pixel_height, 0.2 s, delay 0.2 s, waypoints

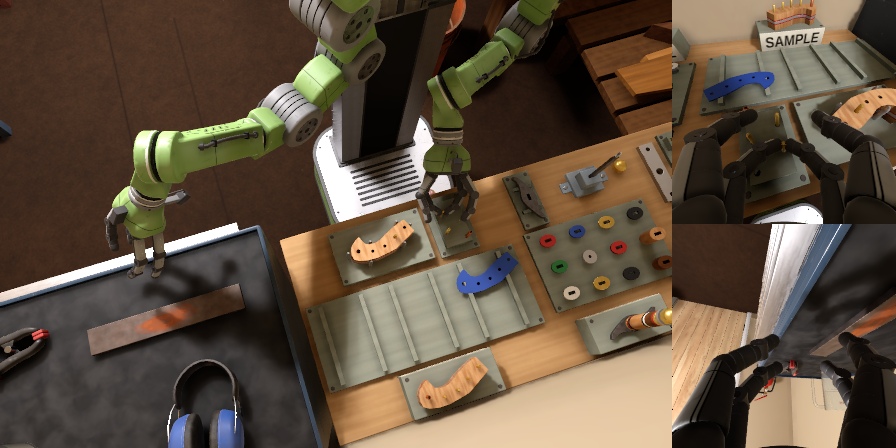R -397 915 232, -49 79 -37, 61 0 -80, 65, tips 18 -12 146, 18 69 147, -18 52 147, -18 -9 146. L 224 1024 333, 3 59 -81, -100 0 -3, 60, tips 18 38 147, 18 -38 147, -18 -8 144, -18 8 144. Base. Camera 1082, -1 96 29, 100 1 0

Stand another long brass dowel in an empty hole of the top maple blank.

R126246167500500499499t500500500i500500500m500500500r500500500 L446205111500500500499t500500500i500500500m500513493r500486493 B500500500
